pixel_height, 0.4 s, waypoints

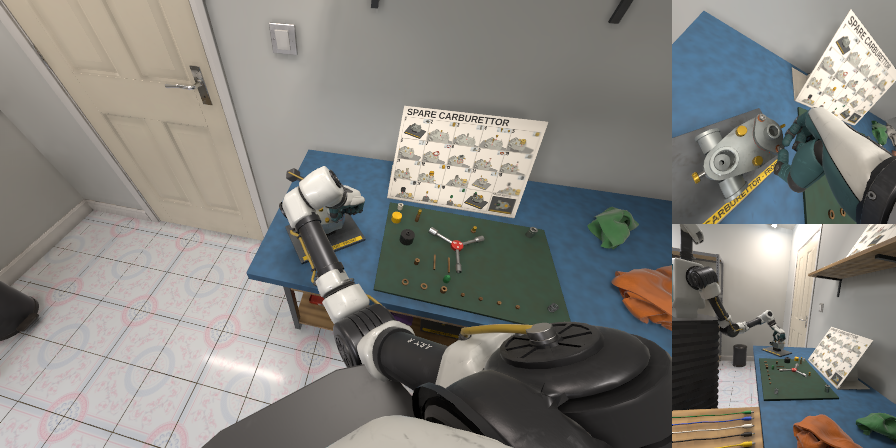R 19 594 534, 0 100 0, 57 0 82, 0, tips 18 35 106, 19 56 107, 6 43 73, -10 40 65, -21 39 59. Base. Head -26 49. Camera 694, 0 76 65, 100 0 0

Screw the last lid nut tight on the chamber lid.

R340216099500606500500t500506498i501495498m500500496r500500496l501500496 E501500
